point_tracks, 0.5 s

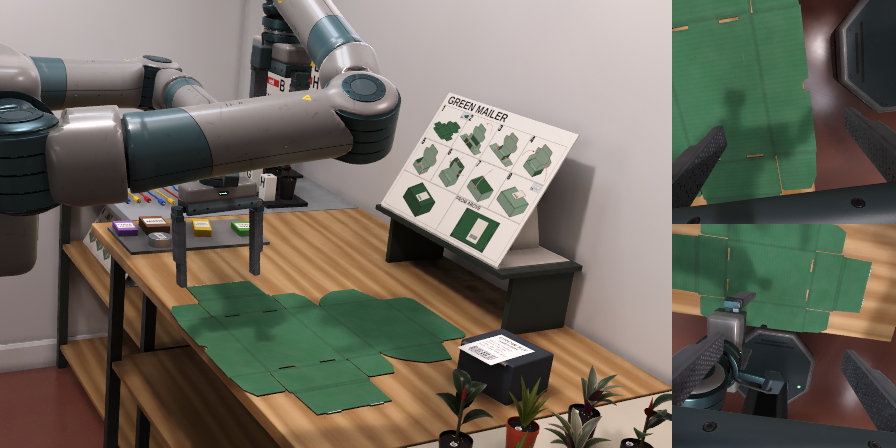R -103 -133 1535, -11 95 29, 49 31 -82, 128. L -207 87 1652, -2 96 28, -86 12 -49, 128. Base. Camera 721, 11 -95 -29
0: (278.8, 69.1, 1.500)
1: (253.3, 131.8, 1.595)
2: (292.4, 153.2, 1.474)
10: (217.1, 206.8, 1.618)
11: (178.4, 278.6, 1.615)
12: (255.7, 266.1, 1.688)
base: (0.000, 0.000, 0.000)

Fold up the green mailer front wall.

0: (278.8, 69.1, 1.500)
1: (253.4, 131.8, 1.595)
2: (292.4, 153.2, 1.474)
10: (213.8, 204.8, 1.617)
11: (172.8, 275.0, 1.619)
12: (250.0, 263.6, 1.693)
